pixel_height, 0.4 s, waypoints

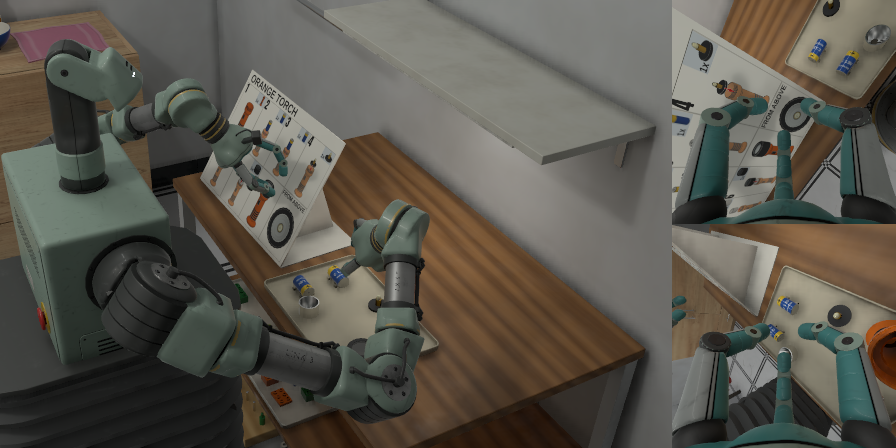R 78 942 1316, -25 72 65, 25 69 -68, 38, tips 0 -27 146, 23 14 147, -23 14 147. L -103 890 1500, 67 74 4, -6 11 -99, 44, tips 0 30 147, 26 -15 147, -26 -15 147. Base. Camera 1079, 2 55 83, 100 -3 0

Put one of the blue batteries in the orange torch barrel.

R347273050500500499501i500500500m500500500 L270181189500500500501t500500500i500500500m500500500 B500500500
